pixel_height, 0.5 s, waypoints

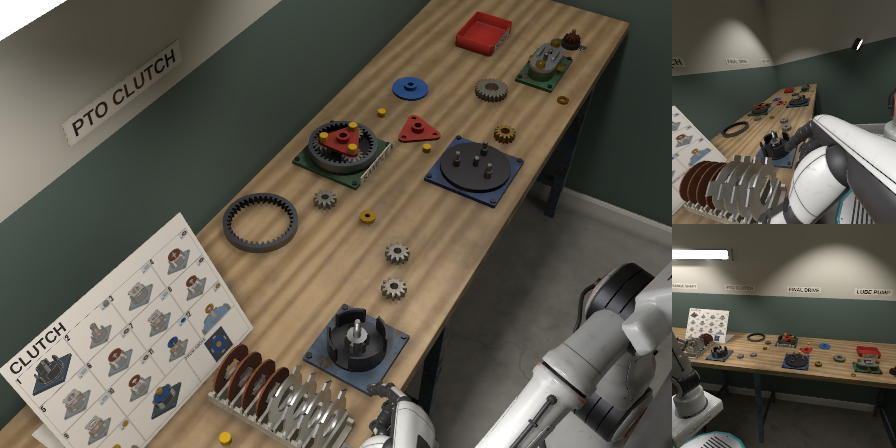R 32 1141 603, -58 66 48, 55 -13 83, 79, tips 21 -2 177, 22 135 178, 9 62 105, -14 57 93, -30 56 85. Base. Camera 1275, 0 73 68, 100 0 0

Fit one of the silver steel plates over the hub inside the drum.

R332422080500499500501t500500500i500500500m500500500r500500500l500500500 B500500500
